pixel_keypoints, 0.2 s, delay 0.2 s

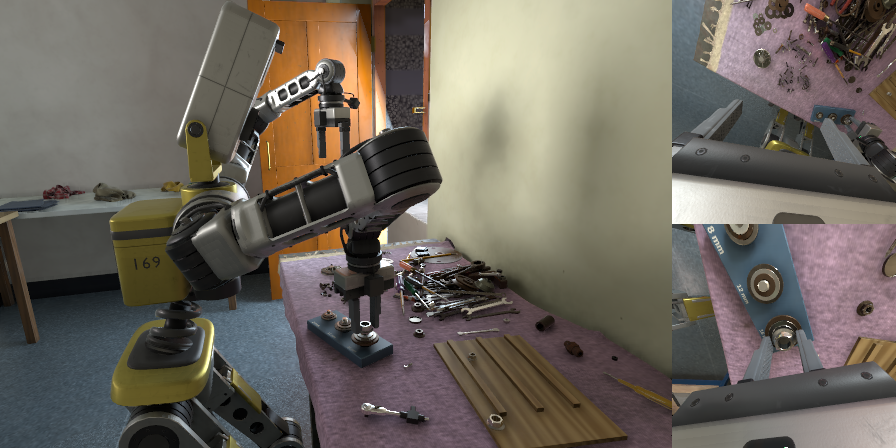R 59 201 831, 4 97 25, 88 -15 45, 34. L -8 -184 1100, 3 97 25, 50 20 -84, 110. Base. Camera 472, -4 -97 -25

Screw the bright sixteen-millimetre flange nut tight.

R527562499522655488535638510 L495326500 B500500500
